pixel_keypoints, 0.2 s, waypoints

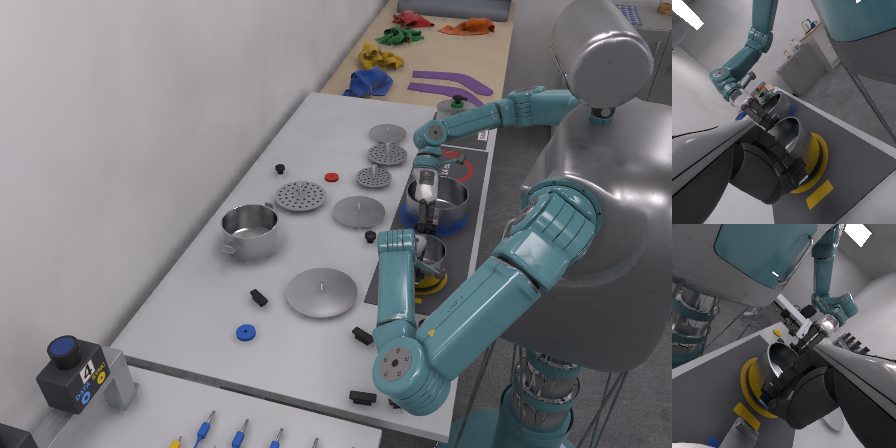R 219 3 1430, -3 89 45, -20 44 -88, 11, tips 16 34 123, 22 60 126, 7 60 125. L 171 108 1291, 5 69 72, -30 70 -65, 11, tips 15 -35 123, 21 -61 125, 5 -61 125. Base. Camera 1796, 0 -80 -60

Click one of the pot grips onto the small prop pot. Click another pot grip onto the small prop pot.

R593434501588499497587505504t505540478i497471485m499483492 L577518501574577504576567498t506459477i498528486m500516492
